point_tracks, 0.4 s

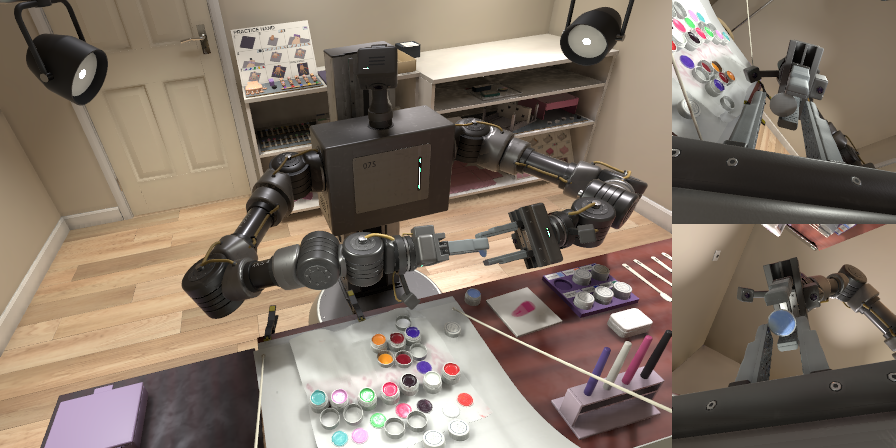R 254 39 729, 99 -11 6, -4 19 98, 26. L 273 44 729, -96 22 -15, -25 -95 17, 37. Base. Camera 623, -8 -82 -57
0: (410.9, 252.2, 0.721)
1: (481.3, 242.7, 0.706)
2: (471.6, 246.2, 0.751)
10: (545.6, 232.1, 0.748)
11: (481.7, 232.0, 0.734)
12: (491.6, 262.7, 0.725)
base: (0.000, 0.000, 0.000)

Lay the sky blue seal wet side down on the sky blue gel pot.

0: (410.9, 252.1, 0.721)
1: (481.1, 242.7, 0.707)
2: (471.8, 246.0, 0.750)
10: (544.5, 232.4, 0.747)
11: (481.8, 236.1, 0.733)
12: (489.3, 259.3, 0.725)
